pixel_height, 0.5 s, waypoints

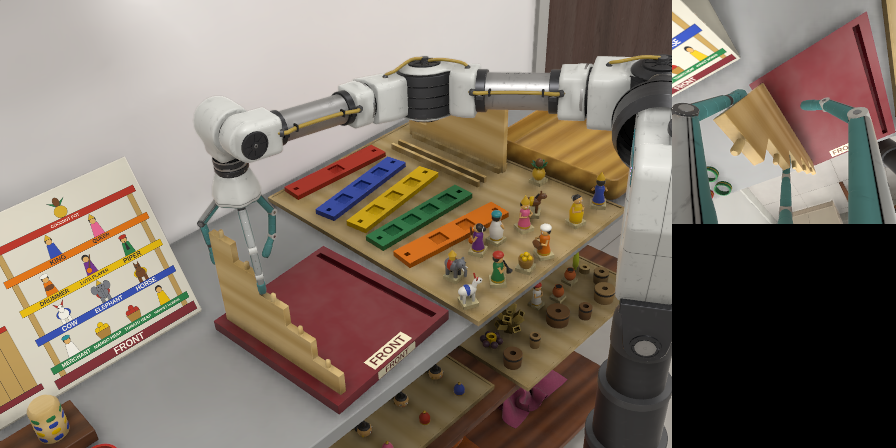R -239 865 1128, 0 100 1, 97 0 -24, 111, tips 0 -69 199, 31 18 199, -68 44 199. Base. Camera 1028, -5 57 82, 100 9 0

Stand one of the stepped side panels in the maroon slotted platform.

R253270141508500510485t499522500i500500500m524470502 B500500500
